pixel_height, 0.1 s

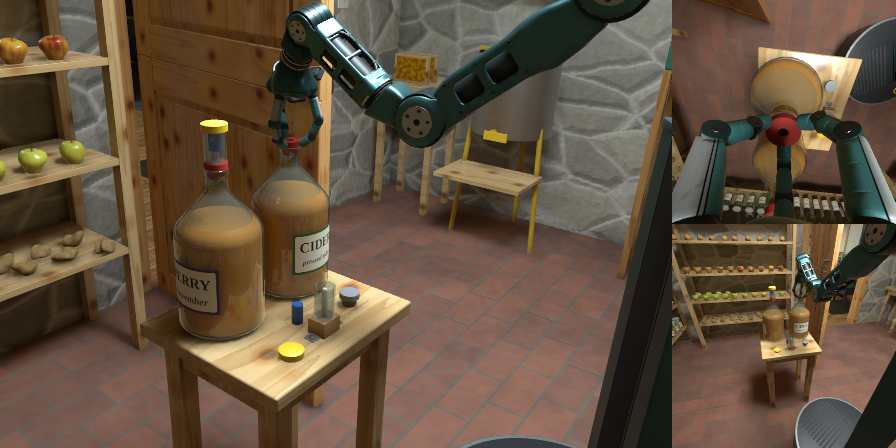R -81 333 1224, -3 100 2, 48 3 -88, 33, tips 0 -25 151, 21 12 151, -22 13 151. Base. Camera 656, 1 39 92, 100 -3 0

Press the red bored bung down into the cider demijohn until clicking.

R290143313499500498485t500535479i462478470m541476467 B500500500
